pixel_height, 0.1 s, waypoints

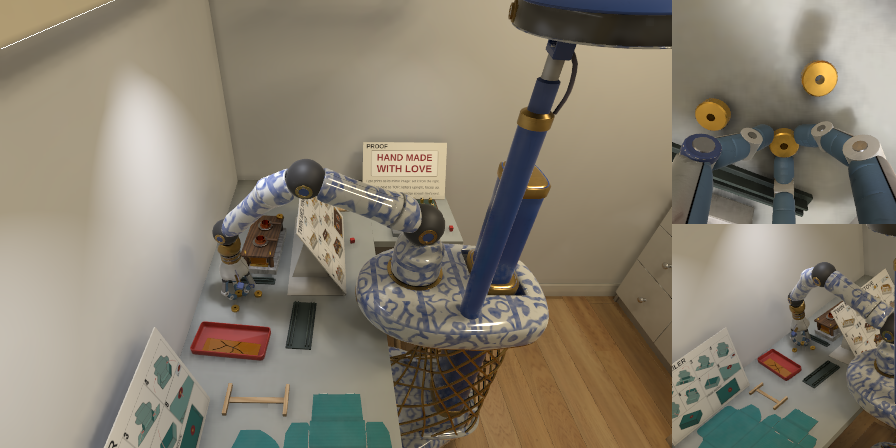R -301 976 875, 1 100 0, -100 1 9, 20, tips 0 -18 146, 16 9 146, -15 9 146. Base. Camera 993, 1 62 78, 100 -1 0

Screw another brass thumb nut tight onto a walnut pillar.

R238291016500501500485t500507498i491495496m508496497 B500500500
